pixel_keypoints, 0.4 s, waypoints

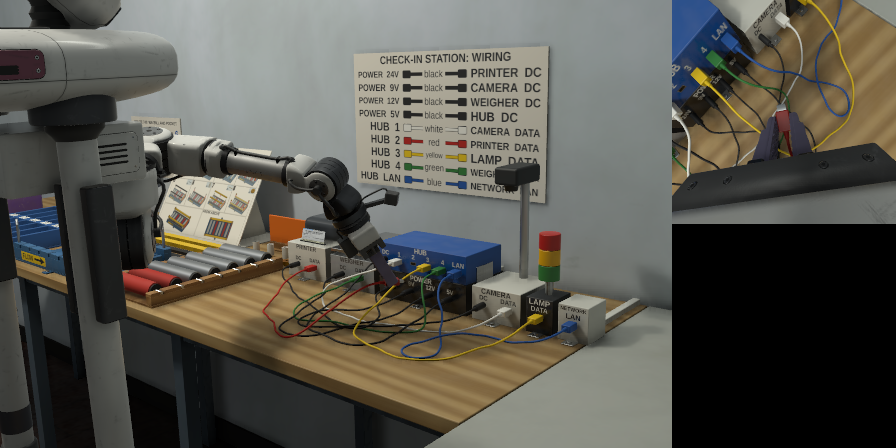R 99 100 1457, 52 81 27, 18 21 -96, 17. Base. Camera 523, -4 -98 -21

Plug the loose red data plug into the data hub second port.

R527493542548561550554564564 B500500500
